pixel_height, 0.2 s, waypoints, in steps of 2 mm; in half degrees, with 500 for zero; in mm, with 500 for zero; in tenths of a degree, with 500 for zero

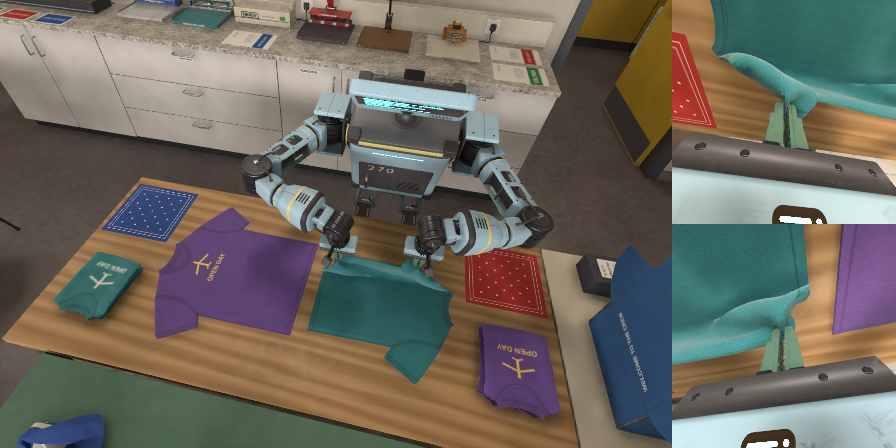R 45 988 749, 5 97 23, -98 0 21, 4. L 292 942 694, 5 97 22, -97 0 25, 4. Base. Camera 1865, 3 74 67, 100 -4 0

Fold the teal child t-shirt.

R337257438505500499502 L416268461503507499502 B500500500
